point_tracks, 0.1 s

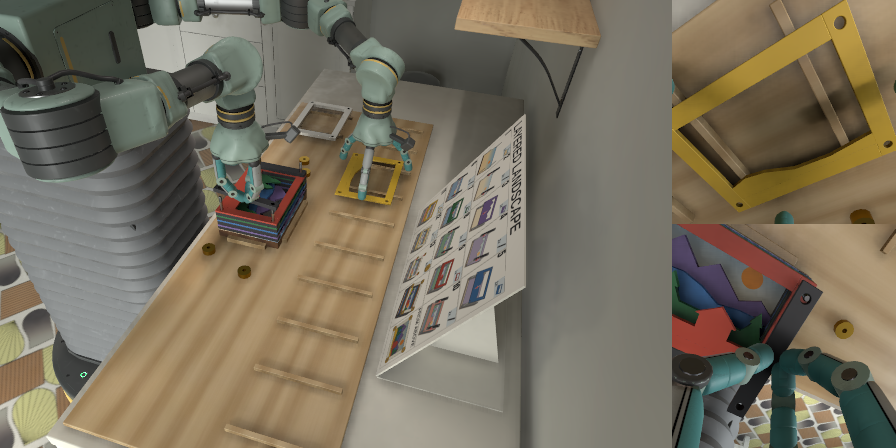R -164 -54 885, -3 75 66, -29 62 -73, 3, tips 0 -18 146, 6 2 146, -4 2 146. L 79 -118 1105, -3 75 66, -27 63 -72, 142, tips 0 89 143, 77 -44 143, -76 -44 144. Base. Camera 1499, 3 -75 -66
0: (237.6, 135.3, 0.806)
1: (246.7, 189.7, 0.893)
2: (241.4, 196.9, 0.876)
3: (0.000, -0.018, 0.146)
4: (0.006, 0.002, 0.146)
5: (-0.004, 0.002, 0.146)
10: (374.6, 123.8, 1.025)
11: (362.0, 192.0, 1.046)
12: (377.7, 151.7, 1.163)
13: (0.000, 0.089, 0.143)
14: (0.077, -0.044, 0.143)
15: (-0.076, -0.044, 0.144)
base: (0.000, 0.000, 0.000)

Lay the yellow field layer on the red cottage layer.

0: (237.3, 136.4, 0.805)
1: (249.2, 186.9, 0.901)
2: (238.2, 202.0, 0.867)
3: (0.000, 0.006, 0.132)
4: (-0.024, -0.014, 0.119)
5: (0.026, -0.015, 0.118)
10: (374.5, 124.4, 1.024)
11: (361.9, 192.6, 1.045)
12: (377.7, 152.3, 1.162)
13: (0.000, 0.088, 0.143)
15: (-0.076, -0.044, 0.143)
